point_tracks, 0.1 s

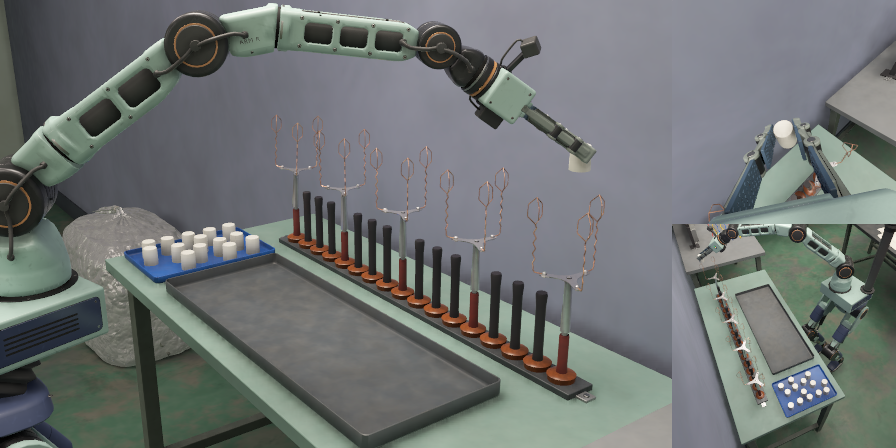R 379 -123 1279, 82 52 24, 7 34 -94, 32. Base. Camera 696, -2 -95 -32
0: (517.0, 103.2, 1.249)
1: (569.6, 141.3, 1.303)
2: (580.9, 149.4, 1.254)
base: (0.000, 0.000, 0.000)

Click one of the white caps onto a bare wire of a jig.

0: (534.7, 111.6, 1.236)
1: (590.9, 153.2, 1.273)
2: (595.5, 156.3, 1.254)
